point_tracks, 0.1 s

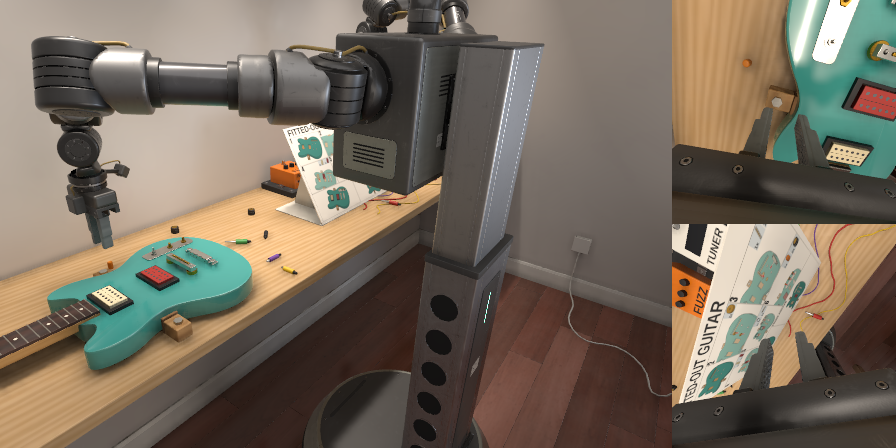R 101 -380 1402, -3 91 42, 100 -1 9, 28. L -505 34 947, -2 90 43, 81 26 -52, 28. Base. Camera 560, 3 -90 -43
0: (368.7, 64.6, 1.351)
1: (359.0, 104.2, 1.400)
2: (373.8, 104.4, 1.404)
10: (89.4, 186.7, 0.896)
11: (107.5, 242.0, 0.934)
12: (95.5, 235.8, 0.959)
base: (0.000, 0.000, 0.000)

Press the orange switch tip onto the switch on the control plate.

0: (368.7, 64.9, 1.352)
1: (359.0, 104.4, 1.400)
2: (373.8, 104.6, 1.405)
10: (89.8, 183.0, 0.937)
11: (107.2, 236.0, 0.976)
12: (95.6, 230.3, 1.001)
